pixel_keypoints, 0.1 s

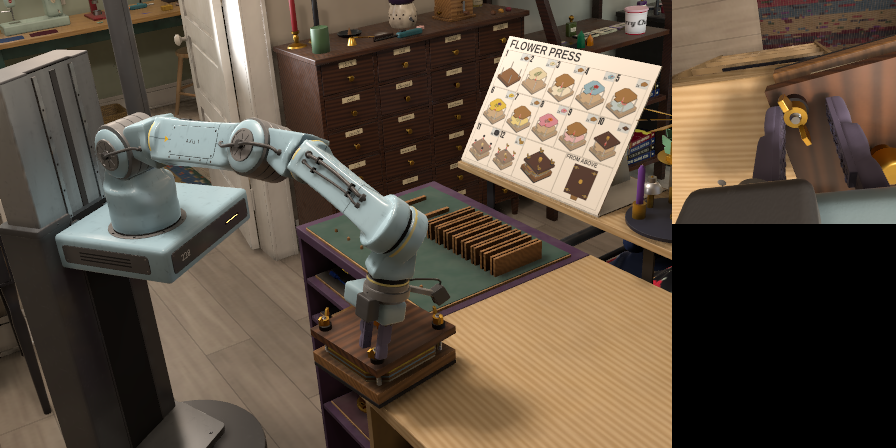R 66 190 1208, -9 95 31, -56 -31 77, 30. Base. Camera 788, -10 -90 -42

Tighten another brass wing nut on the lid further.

R552563492555685491532663493 B500500500
